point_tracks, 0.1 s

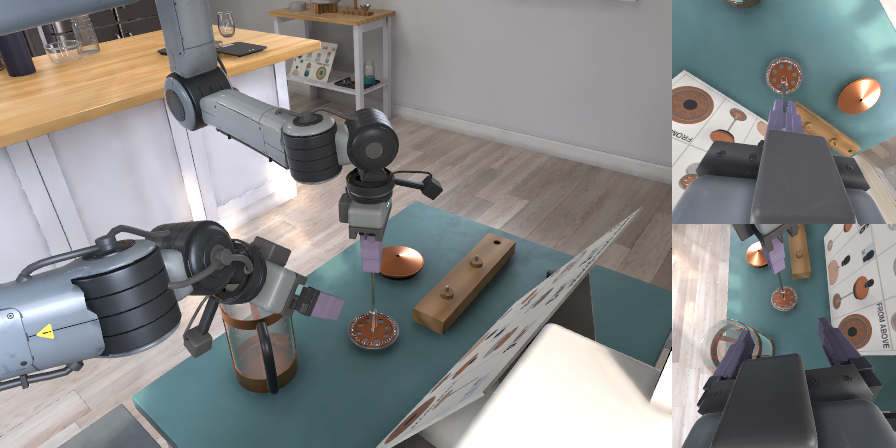R -45 91 656, 47 28 84, 80 28 -53, 94. L 57 60 794, 5 84 54, 24 -53 81, 5. Base. Camera 636, -6 -85 -53
0: (244.5, 274.8, 0.555)
1: (269.4, 277.2, 0.686)
2: (335.7, 308.3, 0.626)
10: (369.7, 194.8, 0.730)
11: (372.4, 256.2, 0.804)
12: (369.6, 265.6, 0.784)
base: (0.000, 0.000, 0.000)

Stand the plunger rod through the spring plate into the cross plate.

0: (244.6, 274.8, 0.555)
1: (269.5, 277.2, 0.686)
2: (335.8, 308.3, 0.626)
10: (369.7, 197.8, 0.732)
11: (372.2, 259.6, 0.805)
12: (369.9, 267.2, 0.788)
